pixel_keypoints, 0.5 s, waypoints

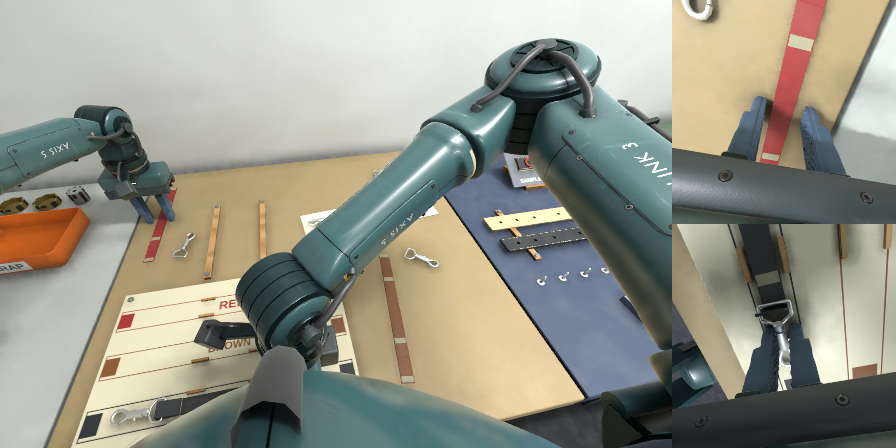R -44 208 387, 0 70 71, -19 -70 69, 11. L -383 -17 626, 0 70 71, -98 13 -13, 32. Base. Camera 446, 0 -70 -71

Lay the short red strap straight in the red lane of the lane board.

R452676421465768417460702460 L298419501320488505330487498 B500500500
